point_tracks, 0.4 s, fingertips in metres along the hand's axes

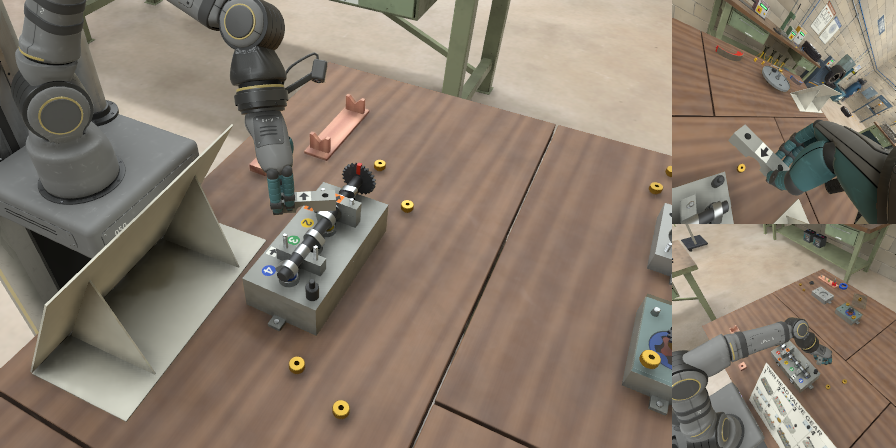R -67 -34 763, 6 71 71, 11 70 -71, 13, tips 12 26 104, 17 51 105, 3 52 105. Base. Camera 1635, 0 -71 -70
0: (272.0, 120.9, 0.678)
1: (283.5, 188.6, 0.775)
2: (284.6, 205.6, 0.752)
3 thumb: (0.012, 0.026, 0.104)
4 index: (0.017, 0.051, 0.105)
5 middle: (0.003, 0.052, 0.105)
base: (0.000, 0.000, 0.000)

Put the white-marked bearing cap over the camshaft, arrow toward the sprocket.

0: (272.6, 134.0, 0.770)
1: (285.6, 197.7, 0.860)
2: (281.2, 206.6, 0.846)
3 thumb: (0.015, 0.044, 0.098)
4 index: (0.017, 0.039, 0.100)
5 middle: (0.004, 0.045, 0.102)
